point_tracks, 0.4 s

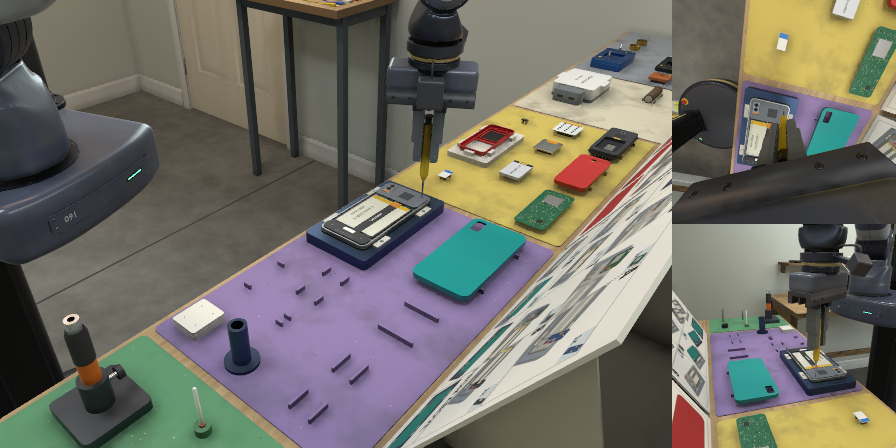R 122 -99 782, 1 84 55, 98 10 -16, 11. Base. Camera 449, -1 -83 -55
0: (432.6, 63.4, 0.716)
1: (413.4, 149.6, 0.785)
2: (436.4, 151.4, 0.780)
base: (0.000, 0.000, 0.000)

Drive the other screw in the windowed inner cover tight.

0: (431.2, 63.7, 0.718)
1: (419.6, 147.7, 0.791)
2: (427.8, 153.6, 0.776)
